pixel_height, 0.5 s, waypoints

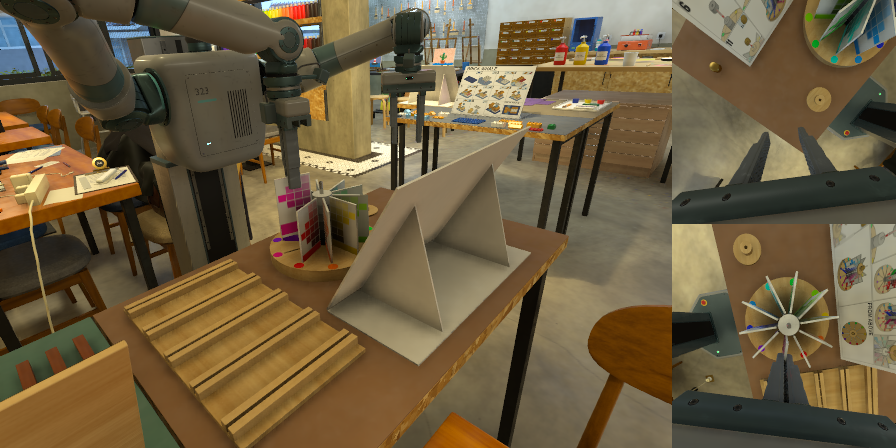R -101 251 742, -1 100 0, 46 0 -89, 3. L 173 241 1019, 0 100 0, -100 0 0, 52. Base. Camera 431, -2 43 90, 100 6 0

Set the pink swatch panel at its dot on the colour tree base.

R294194151500500499497 L405137190 B500500500
